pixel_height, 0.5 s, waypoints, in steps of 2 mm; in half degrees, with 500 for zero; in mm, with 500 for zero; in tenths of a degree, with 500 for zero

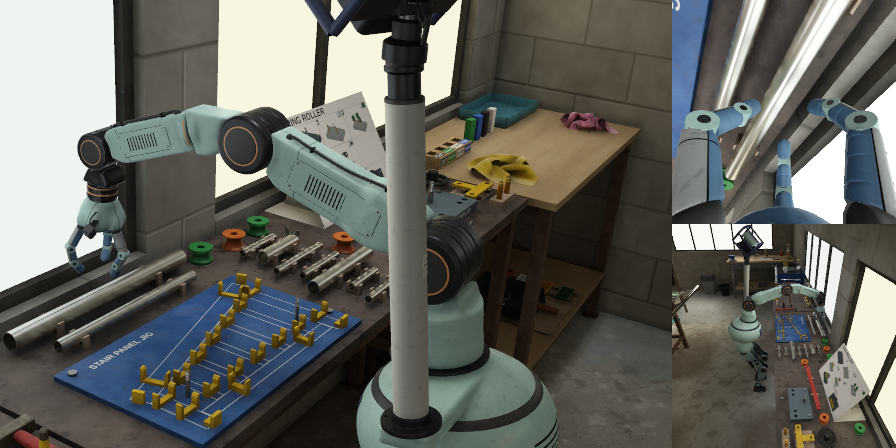R -423 789 1624, -7 100 4, -86 -8 51, 61, tips 0 -39 146, 34 19 147, -34 19 147. Base. Camera 1707, 3 38 92, 100 -7 0

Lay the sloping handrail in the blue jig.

R100291427501499501500t500500500i500500500m500500500 B500500500
